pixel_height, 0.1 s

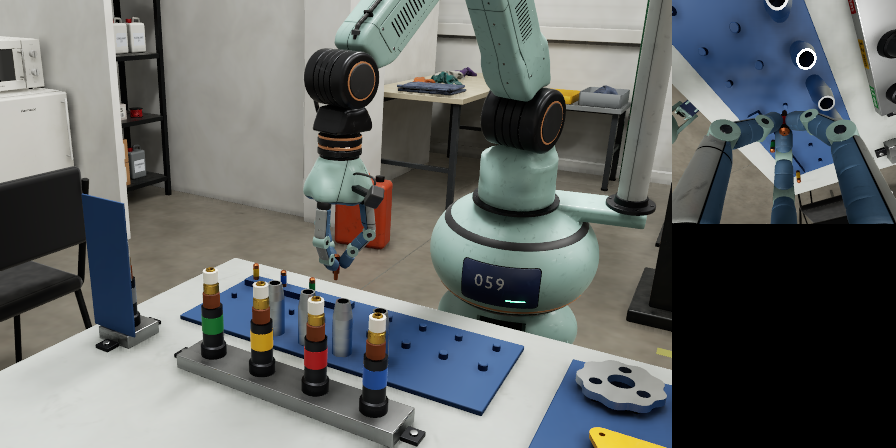R 8 345 876, 0 100 0, -100 0 0, 5, tips 0 -10 146, 9 5 146, -9 5 146. Base. Camera 469, 1 32 95, 100 -2 0

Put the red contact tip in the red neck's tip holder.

R332255146500500500495t500509495i488494493m513494492 B500500500
